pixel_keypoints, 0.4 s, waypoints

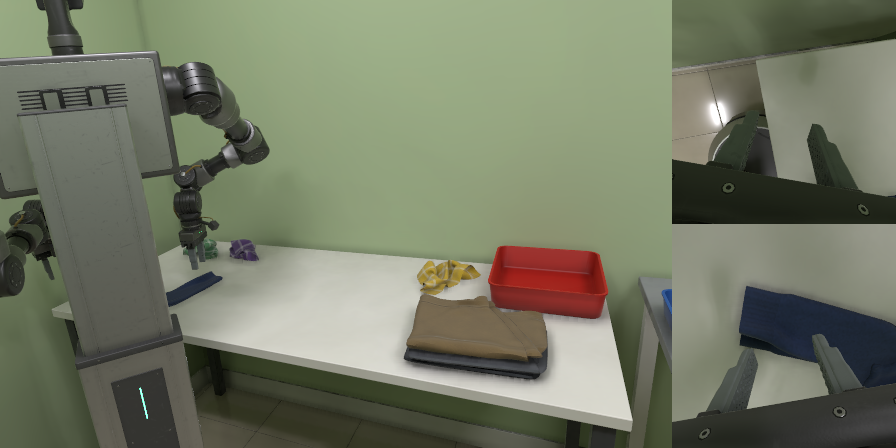R -462 128 1566, 8 95 29, -9 30 -95, 56. L -851 147 1444, 0 88 48, 70 -34 63, 50. Base. Camera 636, -8 -95 -30

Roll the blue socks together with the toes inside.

R367502523380545518363557527 L216519500 B500500500
